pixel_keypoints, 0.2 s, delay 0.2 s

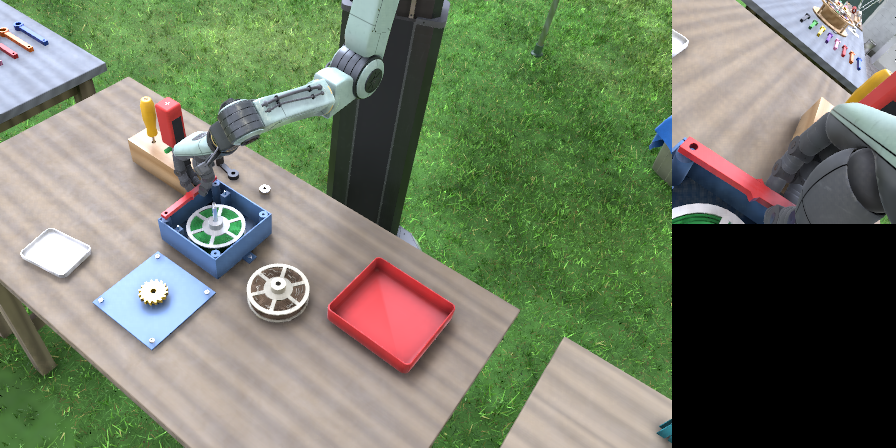R -305 -83 1309, -7 67 73, -80 -48 36, 8, tips 19 42 148, 31 69 150, 8 70 149, -13 48 74. Camera 1021, 7 -67 -74

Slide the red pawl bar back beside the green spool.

R369390489376455491370449489t502522492i498488496m499490495r500501496
